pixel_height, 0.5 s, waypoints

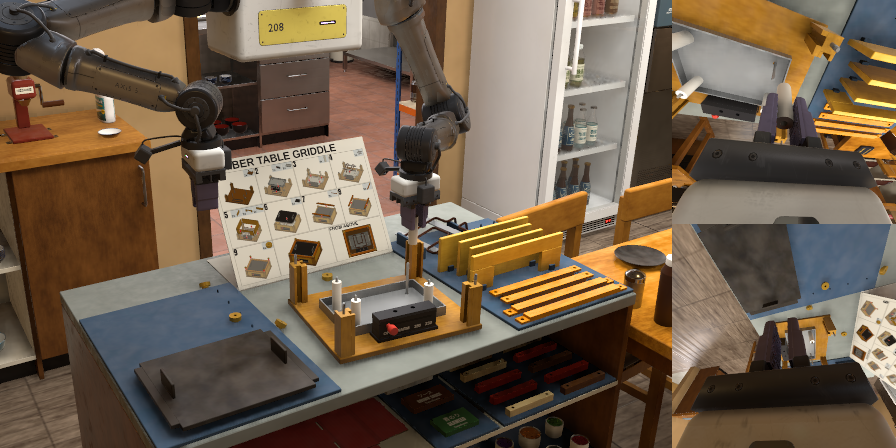R -232 512 1340, 0 100 -1, -42 1 91, 13. L 167 662 1610, -1 100 0, 86 0 51, 18. Base. Camera 846, 0 38 92, 100 0 0

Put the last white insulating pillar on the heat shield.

R205200334499500499500 L408236156500500499482 B500500500
